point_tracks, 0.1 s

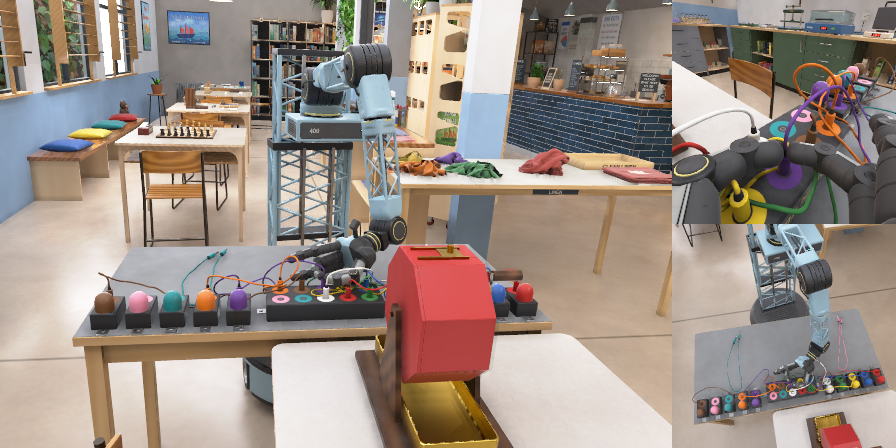R -33 138 1324, -65 44 -62, -75 -24 62, 2, tips 0 -13 157, 30 99 175, 0 13 160, -30 104 173. Base. Camera 614, 4 -95 -31
0: (352.1, 255.3, 1.398)
1: (325.1, 279.2, 1.317)
2: (318.7, 276.5, 1.331)
3: (0.000, -0.013, 0.157)
4: (0.030, 0.099, 0.175)
5: (0.000, 0.013, 0.160)
6: (-0.030, 0.104, 0.173)
base: (0.000, 0.000, 0.000)

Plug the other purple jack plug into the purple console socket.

0: (352.2, 257.6, 1.401)
1: (325.1, 281.6, 1.321)
2: (319.2, 279.1, 1.333)
3: (0.000, 0.005, 0.144)
4: (0.030, 0.101, 0.173)
5: (0.000, -0.020, 0.135)
6: (-0.030, 0.108, 0.170)
